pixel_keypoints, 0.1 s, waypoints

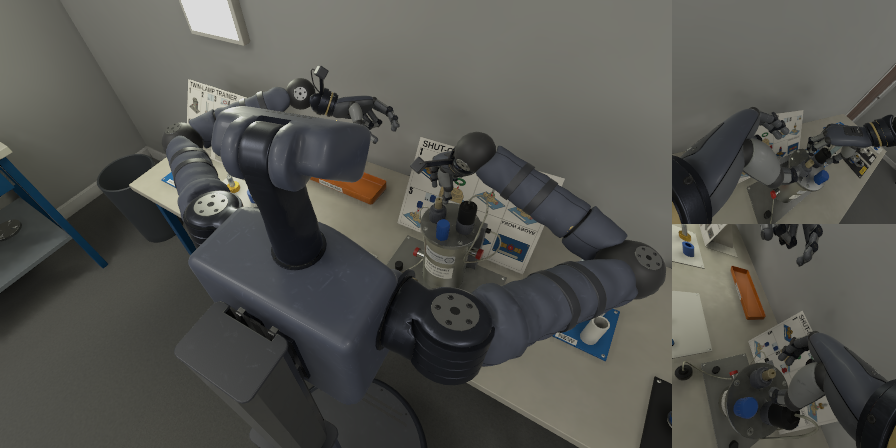R 255 -81 941, 12 66 74, -12 -74 67, 44, tips 15 17 124, 23 76 125, 6 76 125, -10 40 66, -22 39 60. L 117 -226 955, 62 78 -9, -75 56 -35, 53, tips 15 -13 124, 24 -81 125, 7 -81 125, -10 -40 66, -22 -39 60. Base. Camera 1034, -12 -65 -75

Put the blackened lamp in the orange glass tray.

R605414540606484535597454538t501500500i500500500m500500500r500500500l500500500 L516297510538354488559333489t500500500i500500500m500499500r500500501l501500498 B500500499
